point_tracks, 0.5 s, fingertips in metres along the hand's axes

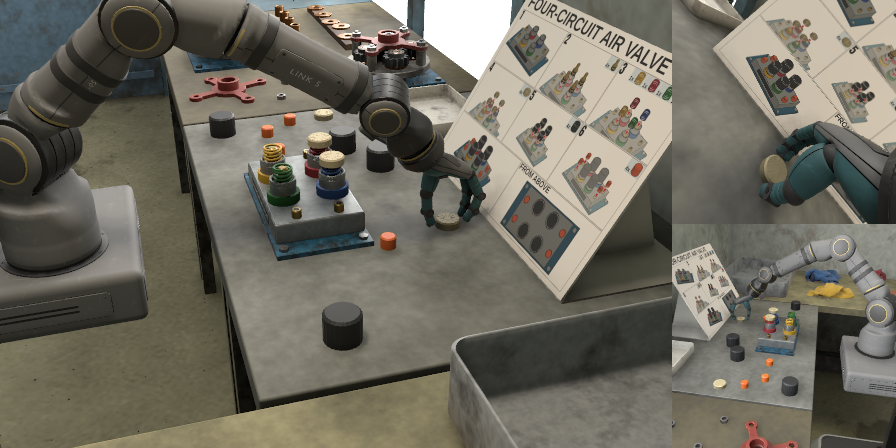R 161 -13 1132, 3 87 49, 93 -19 30, 41, tips 13 12 104, 20 65 106, 5 66 105. Base. Camera 562, -2 -87 -49
0: (451.1, 136.9, 1.073)
1: (428.1, 218.3, 1.123)
2: (465.9, 210.2, 1.141)
3 thumb: (0.013, 0.012, 0.104)
4 index: (0.020, 0.065, 0.106)
5 middle: (0.005, 0.066, 0.105)
base: (0.000, 0.000, 0.000)

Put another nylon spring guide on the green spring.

0: (450.8, 139.8, 1.076)
1: (435.4, 219.3, 1.129)
2: (458.4, 214.3, 1.140)
3 thumb: (0.012, 0.015, 0.105)
4 index: (0.020, 0.056, 0.106)
5 middle: (0.005, 0.056, 0.105)
